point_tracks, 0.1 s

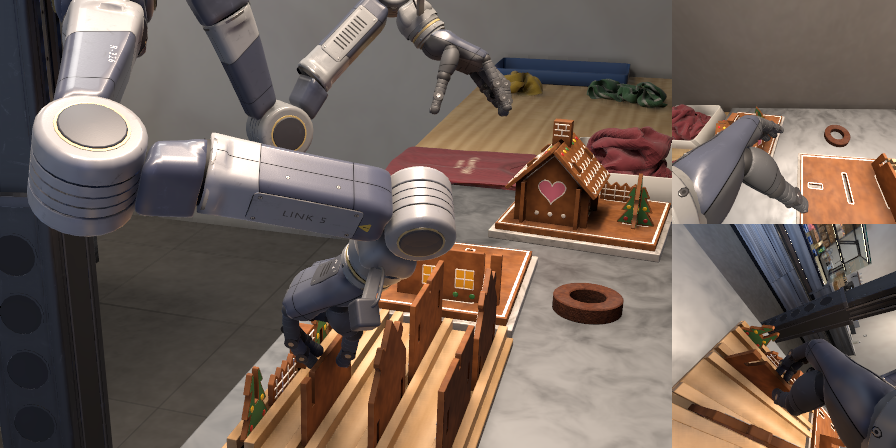R -9 145 996, 12 76 64, -94 -11 31, 18, tips 15 30 124, 24 63 125, 6 63 125, -10 40 66, -22 39 60. L 219 -192 1469, 5 98 -19, -100 3 -8, 96, tips 15 12 123, 21 -106 124, 4 -106 125, -13 -107 122, -28 -104 102. Base. Camera 559, 0 -94 -33
0: (311.6, 275.6, 0.919)
1: (343.0, 356.5, 0.990)
2: (310.8, 351.3, 1.002)
3: (0.015, 0.030, 0.124)
4: (0.024, 0.063, 0.125)
5: (0.006, 0.063, 0.125)
6: (-0.010, 0.040, 0.066)
7: (-0.022, 0.039, 0.060)
10: (464.1, 36.1, 1.491)
11: (434.3, 106.1, 1.464)
12: (504.3, 104.7, 1.474)
13: (0.015, 0.012, 0.123)
14: (0.021, -0.106, 0.124)
15: (0.004, -0.106, 0.125)
16: (-0.013, -0.107, 0.122)
17: (-0.028, -0.104, 0.102)
base: (0.000, 0.000, 0.000)

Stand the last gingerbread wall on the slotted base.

0: (311.6, 283.0, 0.922)
1: (341.2, 362.6, 0.994)
2: (312.8, 358.0, 1.005)
3: (0.015, 0.034, 0.123)
4: (0.024, 0.060, 0.125)
5: (0.006, 0.061, 0.125)
6: (-0.010, 0.040, 0.065)
7: (-0.021, 0.039, 0.059)
10: (464.0, 36.2, 1.492)
11: (434.2, 106.2, 1.464)
12: (504.2, 104.8, 1.474)
